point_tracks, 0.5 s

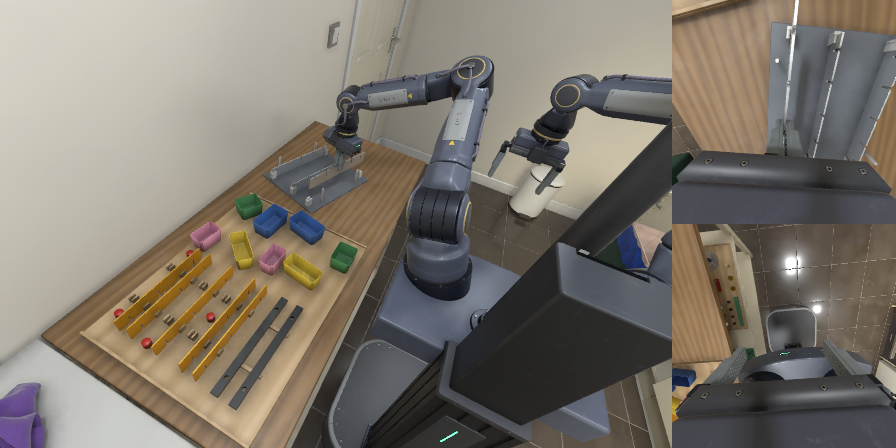R 458 -112 798, -15 70 70, 89 40 -21, 110. L 10 -192 1036, -14 70 70, -72 -56 41, 2. Base. Camera 695, 15 -70 -70
0: (543.2, 137.3, 0.714)
1: (489.1, 170.1, 0.812)
2: (540.8, 188.8, 0.784)
10: (344.1, 132.5, 0.952)
11: (335.7, 163.5, 1.041)
12: (340.6, 166.8, 1.031)
base: (0.000, 0.000, 0.000)

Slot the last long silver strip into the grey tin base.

0: (543.3, 137.4, 0.714)
1: (489.1, 170.1, 0.812)
2: (540.8, 188.8, 0.784)
10: (342.6, 142.3, 0.977)
11: (333.9, 172.2, 1.063)
12: (338.3, 175.2, 1.055)
